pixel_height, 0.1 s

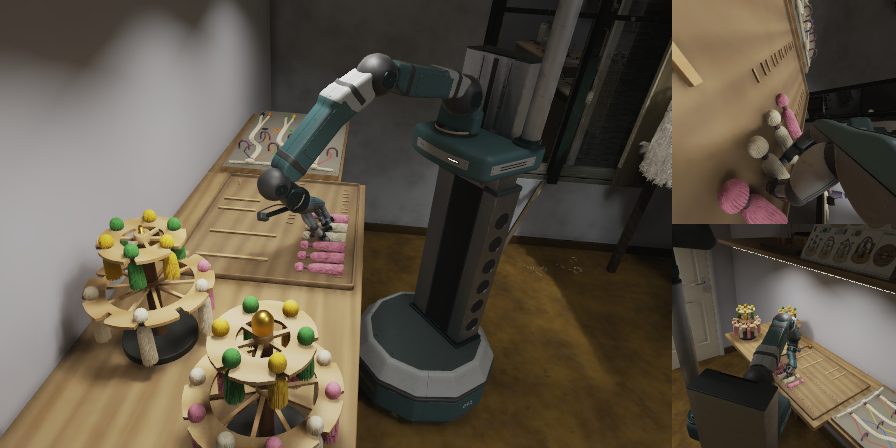R 17 635 1000, 54 83 -16, 30 0 95, 9, tips 15 29 124, 16 63 126, 6 44 68. Base. Camera 658, 3 51 86, 100 -6 0

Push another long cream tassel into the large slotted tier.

R327233026500500500491t502514496i502486496m500500498 B500500500
